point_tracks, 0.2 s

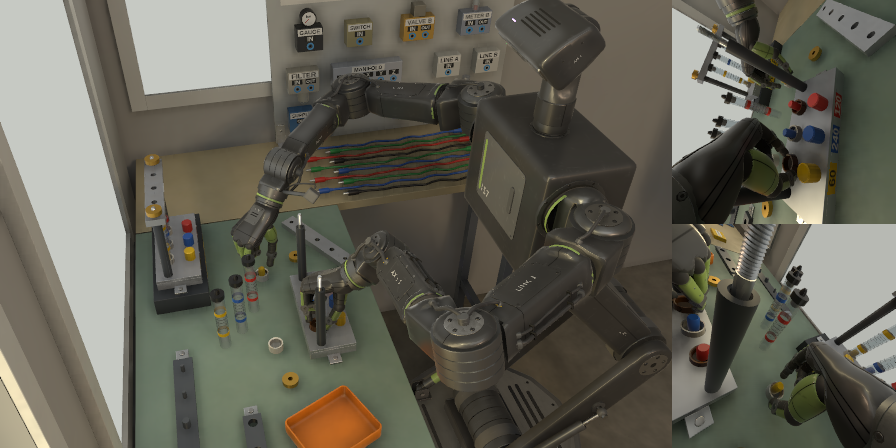R -161 92 1364, 4 83 55, -66 43 -61, 20, tips 16 21 124, 15 68 125, 7 44 65, -10 43 59, -22 41 53. L -36 186 1237, -21 90 37, 85 36 -39, 12, tips 14 -28 124, 15 -65 126, 7 -44 64, -9 -41 57, -21 -41 52. Base. Camera 959, 0 -78 -63
0: (253.2, 219.0, 1.297)
1: (266.4, 261.7, 1.376)
2: (252.6, 270.6, 1.351)
3: (0.016, 0.021, 0.124)
4: (0.015, 0.068, 0.125)
5: (0.007, 0.044, 0.065)
6: (-0.010, 0.043, 0.059)
7: (-0.022, 0.041, 0.053)
10: (329.5, 264.7, 1.192)
11: (323.4, 322.7, 1.231)
12: (309.7, 315.8, 1.243)
13: (0.014, -0.028, 0.124)
14: (0.015, -0.065, 0.126)
15: (0.007, -0.044, 0.064)
16: (-0.009, -0.041, 0.057)
17: (-0.021, -0.041, 0.052)
base: (0.000, 0.000, 0.000)

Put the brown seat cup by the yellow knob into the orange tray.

0: (253.9, 220.7, 1.301)
1: (267.6, 262.8, 1.380)
2: (252.6, 272.6, 1.353)
3: (0.015, 0.019, 0.124)
4: (0.015, 0.074, 0.126)
5: (0.007, 0.043, 0.072)
6: (-0.010, 0.042, 0.062)
7: (-0.021, 0.039, 0.057)
10: (329.8, 265.6, 1.193)
11: (321.1, 322.2, 1.234)
12: (312.5, 317.9, 1.241)
13: (0.016, -0.037, 0.122)
14: (0.016, -0.053, 0.123)
15: (0.007, -0.045, 0.062)
16: (-0.010, -0.042, 0.056)
17: (-0.021, -0.041, 0.051)
